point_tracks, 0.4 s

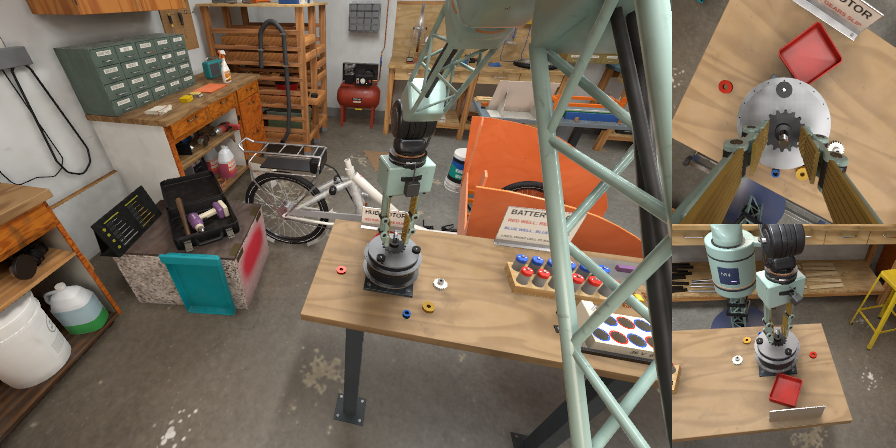R 174 34 883, 0 80 60, 98 -11 14, 47. Base. Camera 732, 0 -80 -60
0: (399.9, 200.0, 0.811)
1: (383.5, 236.2, 0.878)
2: (405.6, 233.5, 0.888)
base: (0.000, 0.000, 0.000)

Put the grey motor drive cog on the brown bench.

0: (399.6, 202.3, 0.815)
1: (389.9, 237.3, 0.885)
2: (398.8, 236.2, 0.889)
